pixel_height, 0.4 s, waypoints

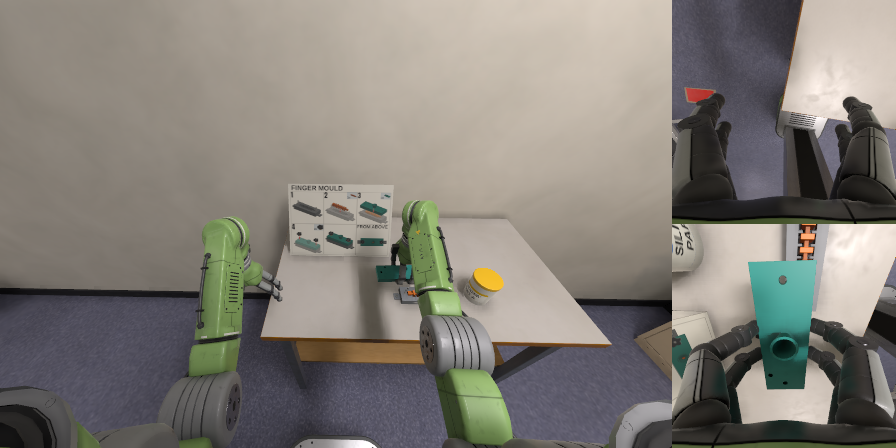R 222 631 458, -1 100 1, 2 1 -100, 50, tips 18 -32 146, 18 33 146, -18 33 146, -18 -32 146. L -244 604 353, 0 100 0, 99 0 14, 126, tips 18 74 147, 18 -74 147, -18 -74 147, -18 74 147. Base. Camera 743, 0 67 74, 100 0 0

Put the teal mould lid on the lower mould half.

R427281092499504499485t500524493i500468489m500467488r500534488 L253295139500500500500
